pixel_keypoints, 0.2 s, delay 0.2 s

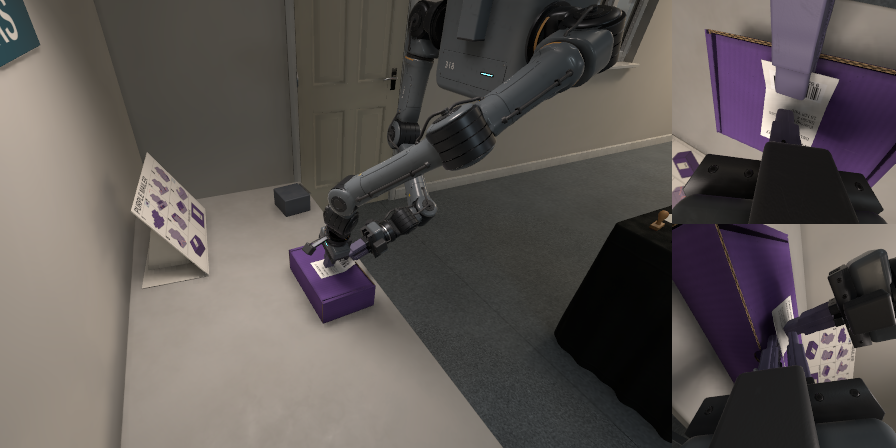R 34 96 1067, -85 51 -17, -29 -71 -64, 13. L -20 112 1049, -16 62 77, 41 75 -51, 0. Base. Camera 760, 2 -84 -55

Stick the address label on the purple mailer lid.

R551503506522545518516521494 L503512497497553497495545498 B500500500
